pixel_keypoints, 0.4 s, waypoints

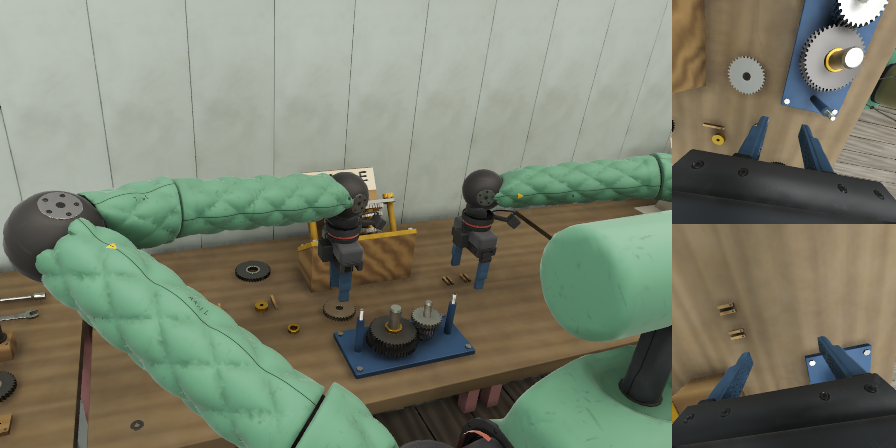R 303 111 1277, -5 88 47, 33 46 -83, 91. L 7 131 1123, -5 89 46, 33 45 -83, 43. Base. Camera 768, 6 -88 -47

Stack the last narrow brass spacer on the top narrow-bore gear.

R638502500 L459556544462640543453615541 B500500500
